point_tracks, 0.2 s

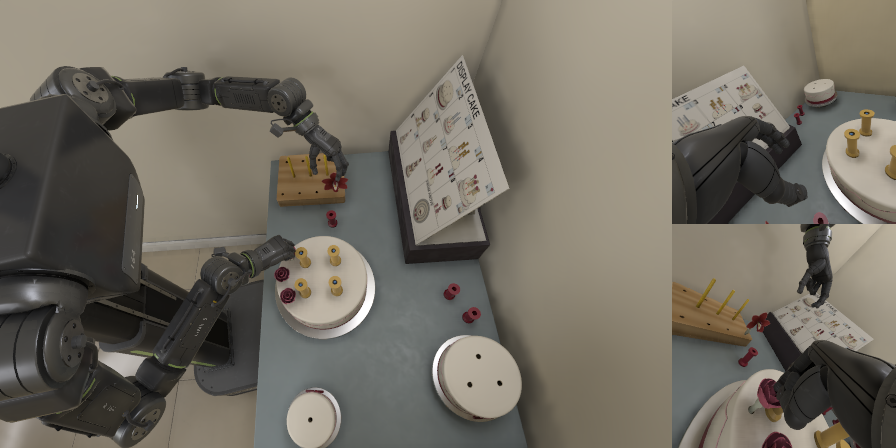R -133 72 862, 32 23 92, 68 -73 -5, 0, tips 18 37 68, 14 41 105, 5 37 62, -8 34 56, -19 32 50. L -23 -129 825, 2 75 66, -93 -23 29, 50, tips 13 -7 105, 20 -71 106, 5 -70 105, -8 -34 56, -18 -32 50. Base. Camera 953, -7 -46 -89
0: (261.2, 242.2, 0.752)
1: (282.5, 252.9, 0.863)
2: (287.6, 247.4, 0.862)
3: (0.018, 0.037, 0.068)
4: (0.014, 0.041, 0.105)
5: (0.005, 0.037, 0.062)
6: (-0.008, 0.034, 0.056)
7: (-0.019, 0.032, 0.050)
10: (324.1, 127.5, 0.746)
11: (313.4, 169.5, 0.835)
12: (339.0, 174.7, 0.815)
13: (0.013, -0.007, 0.105)
14: (0.020, -0.071, 0.106)
15: (0.005, -0.070, 0.105)
16: (-0.008, -0.034, 0.056)
17: (-0.018, -0.032, 0.050)
base: (0.000, 0.000, 0.000)

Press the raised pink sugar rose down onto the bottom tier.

0: (263.2, 244.6, 0.765)
1: (283.8, 254.9, 0.876)
2: (288.8, 249.5, 0.875)
4: (0.014, 0.039, 0.104)
6: (-0.009, 0.034, 0.056)
10: (324.3, 127.5, 0.746)
11: (313.6, 169.5, 0.835)
12: (339.1, 174.6, 0.815)
16: (-0.009, -0.034, 0.055)
17: (-0.017, -0.033, 0.049)
